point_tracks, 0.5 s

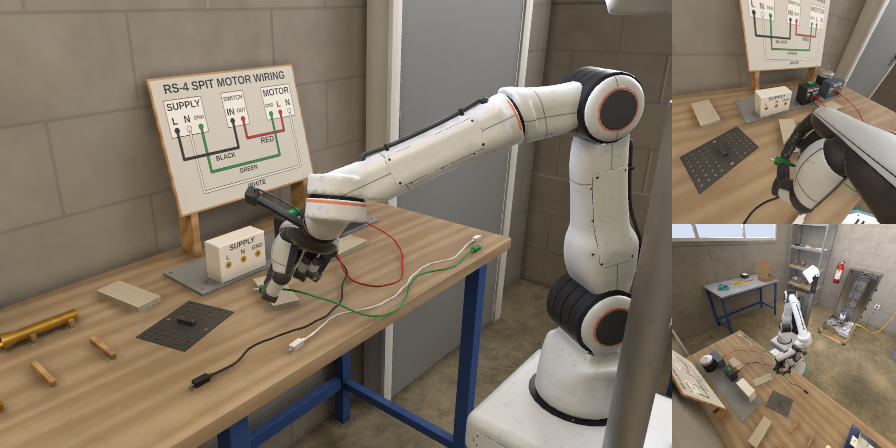R -122 124 1027, -42 84 33, 3 -35 93, 0, tips 25 52 154, 27 80 157, 9 64 89, -14 61 79, -31 59 72. Base. Camera 1407, -1 -93 -36
0: (293.8, 236.3, 0.987)
1: (266.5, 294.7, 1.018)
2: (268.1, 289.5, 1.036)
3: (0.025, 0.052, 0.154)
4: (0.027, 0.080, 0.157)
5: (0.009, 0.064, 0.089)
6: (-0.014, 0.061, 0.079)
7: (-0.031, 0.059, 0.072)
base: (0.000, 0.000, 0.000)

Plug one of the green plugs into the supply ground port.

0: (293.5, 220.5, 1.043)
1: (269.4, 272.0, 1.093)
2: (274.5, 267.8, 1.110)
3: (0.026, 0.062, 0.150)
4: (0.028, 0.070, 0.151)
6: (-0.014, 0.062, 0.079)
